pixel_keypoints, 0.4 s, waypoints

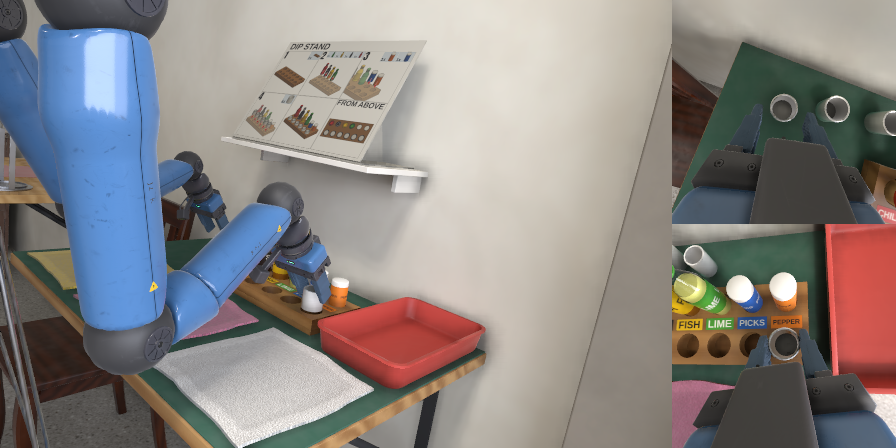R -44 131 936, 22 73 65, 82 23 -53, 42. L -338 15 1369, 19 74 65, 83 23 -51, 59. Base. Camera 384, 15 -97 -19

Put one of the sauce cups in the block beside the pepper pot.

R460534500465592498488604502 L371470514395521515378513511 B500500500
